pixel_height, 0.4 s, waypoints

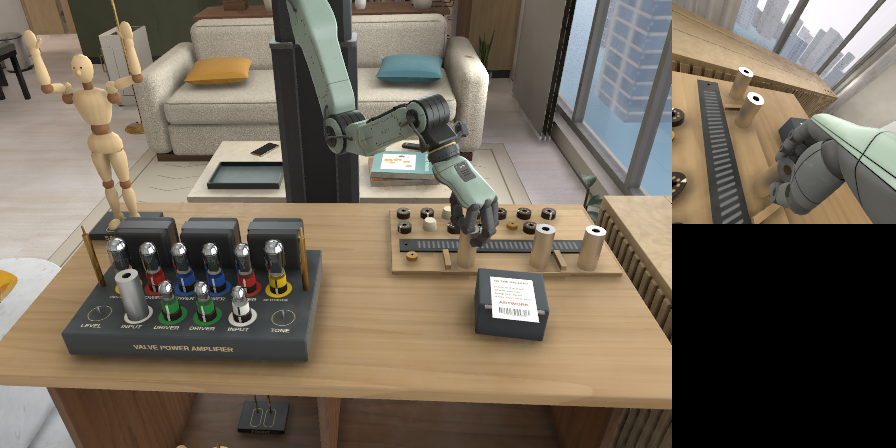R 257 611 918, 0 100 -1, 58 -1 -82, 30, tips 19 31 148, 31 79 150, 8 81 149, -14 49 77. Base. Camera 703, -2 53 85, 100 4 0

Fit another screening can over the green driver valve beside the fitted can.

R468226106500500500484t506546480i497475491m499477490r500500496 B500500500
